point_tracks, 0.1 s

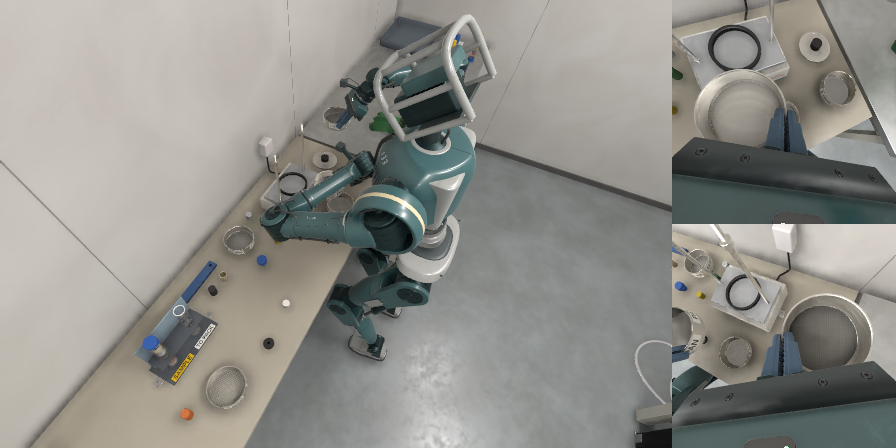R 13 -372 1311, -60 56 58, -17 -79 59, 3. L 21 -162 1226, -31 7 95, 87 -38 31, 4. Base. Camera 1085, 4 -59 -81
0: (359.2, 98.8, 1.242)
1: (339.1, 125.2, 1.304)
2: (338.0, 121.3, 1.318)
10: (353.4, 169.1, 1.112)
11: (344.1, 175.3, 1.229)
12: (338.2, 177.5, 1.222)
base: (0.000, 0.000, 0.000)

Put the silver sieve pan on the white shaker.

0: (359.3, 98.7, 1.241)
1: (339.1, 124.8, 1.305)
2: (338.2, 121.4, 1.316)
10: (352.5, 169.0, 1.115)
11: (342.7, 175.3, 1.232)
12: (337.7, 177.2, 1.226)
